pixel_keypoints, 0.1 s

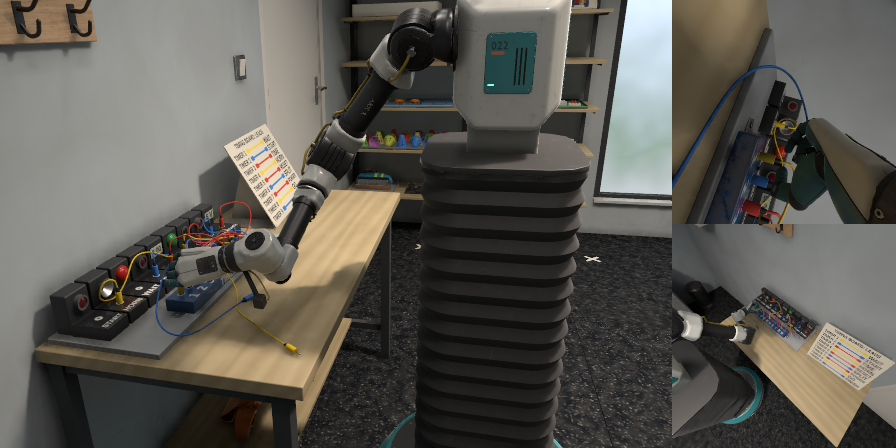R -343 121 1181, -59 18 78, -77 16 -62, 11, tips 17 28 106, 17 66 107, 7 43 74, -10 41 64, -22 40 58. Base. Camera 1307, -3 -94 -34

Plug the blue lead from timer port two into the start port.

R367564492354571494337576491t500500500i500500500m500500499r500500501l500500501 B500500500
